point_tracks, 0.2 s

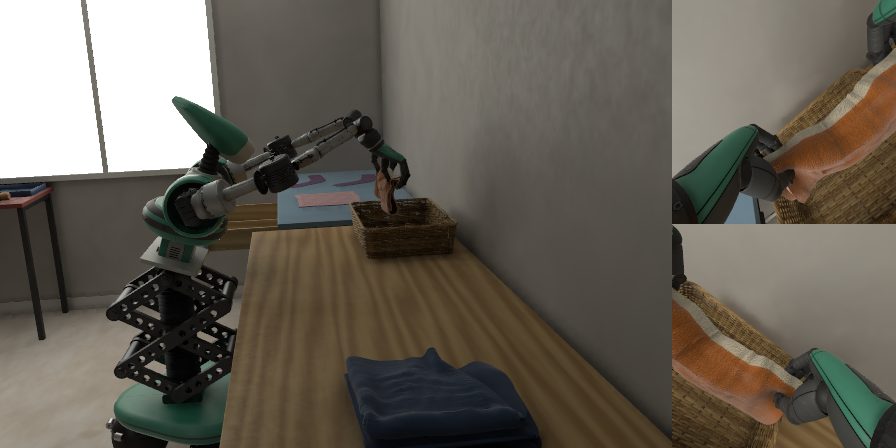R 191 -131 2077, 5 97 22, 100 -6 7, 9, tips 17 40 123, 22 64 126, 4 64 126, -13 58 122, -28 58 109. L 170 -185 2289, 4 97 25, -100 4 2, 9, tips 18 -40 122, 22 -64 126, 4 -63 126, -13 -60 123, -27 -58 109. Base. Camera 1393, -4 -97 -24
0: (392.2, 146.5, 2.050)
1: (388.7, 183.4, 2.076)
2: (397.5, 182.8, 2.078)
3: (0.017, 0.040, 0.123)
4: (0.022, 0.064, 0.126)
5: (0.004, 0.064, 0.126)
6: (-0.013, 0.058, 0.122)
7: (-0.028, 0.058, 0.109)
10: (381.4, 138.7, 2.259)
11: (378.2, 172.1, 2.289)
12: (386.1, 171.8, 2.289)
13: (0.018, -0.040, 0.122)
14: (0.022, -0.064, 0.126)
15: (0.004, -0.063, 0.126)
16: (-0.013, -0.060, 0.123)
17: (-0.027, -0.058, 0.109)
base: (0.000, 0.000, 0.000)

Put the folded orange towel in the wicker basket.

0: (391.7, 151.2, 2.063)
1: (388.7, 187.7, 2.089)
2: (394.7, 187.4, 2.091)
3: (0.019, 0.067, 0.109)
4: (0.020, 0.044, 0.119)
5: (0.004, 0.053, 0.121)
6: (-0.013, 0.057, 0.122)
10: (380.6, 143.4, 2.273)
11: (378.0, 176.4, 2.302)
12: (383.5, 176.3, 2.302)
13: (0.019, -0.065, 0.110)
14: (0.020, -0.044, 0.118)
15: (0.005, -0.053, 0.121)
16: (-0.013, -0.057, 0.122)
